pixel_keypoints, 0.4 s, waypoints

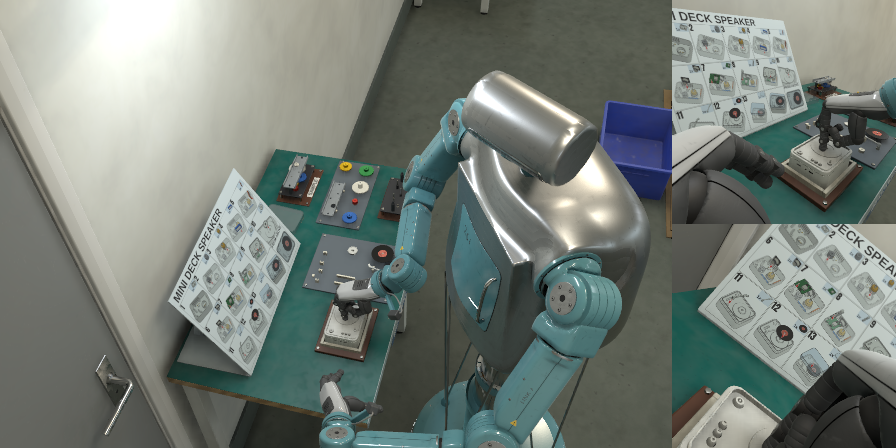R 25 223 1812, -16 68 71, -95 -30 8, 0, tips 21 44 80, 17 48 125, 6 43 75. L 46 357 1591, 56 3 82, 70 50 -50, 96, tips 15 12 123, 21 -106 124, 4 -106 125. Base. Camera 2367, -6 -66 -75

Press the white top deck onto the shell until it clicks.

R517590501511638501503635501t500500500i499501500m500500500 L487762500539774500501723500 B500500500
